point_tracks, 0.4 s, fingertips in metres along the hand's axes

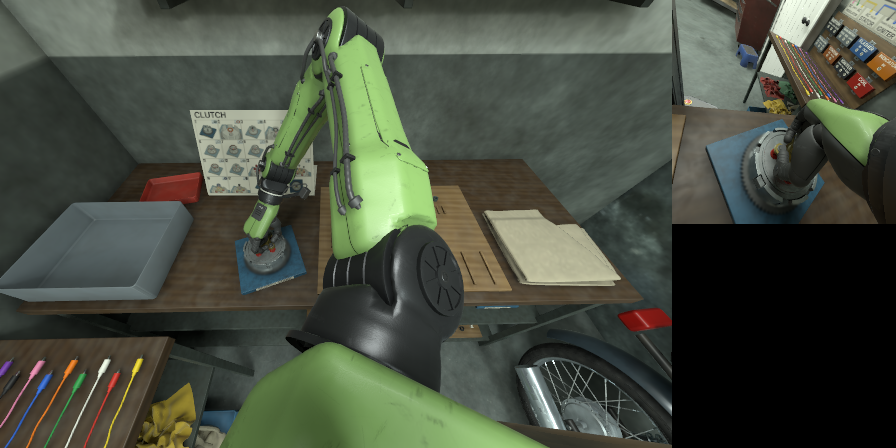R -188 61 638, 0 65 76, -58 62 -53, 5, tips 18 32 106, 18 62 108, 6 43 74, -10 40 66. Base. Head -66 52. Camera 633, 0 -61 -79
0: (257.8, 216.3, 0.546)
1: (272.2, 241.6, 0.645)
2: (265.7, 247.5, 0.631)
3 thumb: (0.018, 0.032, 0.106)
4 index: (0.018, 0.062, 0.108)
5 middle: (0.006, 0.043, 0.074)
6 ring: (-0.010, 0.040, 0.066)
base: (0.000, 0.000, 0.000)
head: (-1.153, 0.909)

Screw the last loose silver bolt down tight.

0: (257.4, 218.4, 0.542)
1: (271.3, 241.2, 0.645)
2: (266.8, 248.4, 0.630)
4 index: (0.018, 0.061, 0.108)
